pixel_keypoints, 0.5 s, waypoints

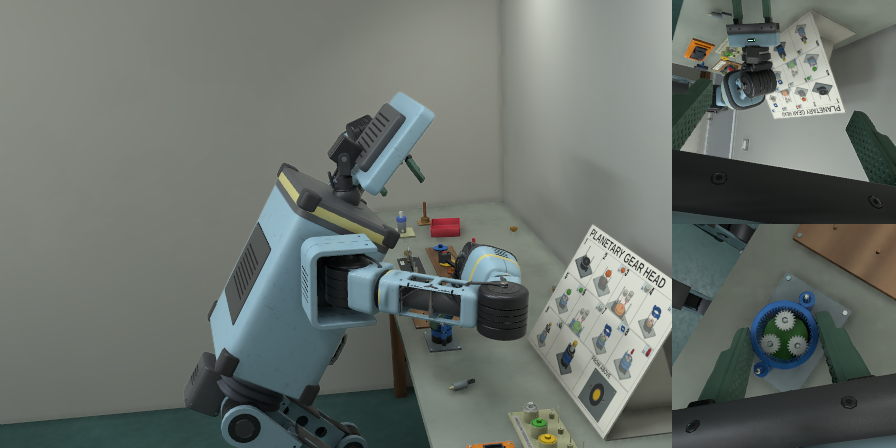R 262 235 1881, -32 74 60, 68 -26 68, 51. L 175 -105 2020, 49 74 -46, 85 -32 41, 110. Base. Camera 1645, -8 -95 -29

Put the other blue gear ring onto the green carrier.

R624593500595651499614634502 L541392500 B500500500
